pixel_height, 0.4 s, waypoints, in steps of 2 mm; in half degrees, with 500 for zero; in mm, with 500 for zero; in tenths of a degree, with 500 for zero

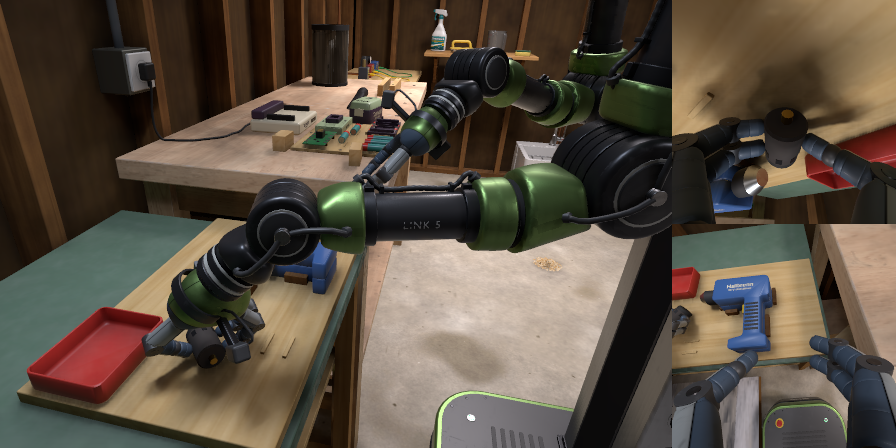R 62 249 678, -63 76 16, 24 0 97, 55, tips 0 -37 145, 12 36 147, -12 35 147. L -163 394 440, -24 91 32, -85 -4 -53, 33, tips 0 25 129, 12 -25 131, -12 -25 131. Base. Camera 1183, 1 44 90, 100 -2 0

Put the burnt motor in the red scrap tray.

R370180467500500500499t500500499i500499500m500500500 L201335404500500500481t500482490i500515494m500514494 B500500500
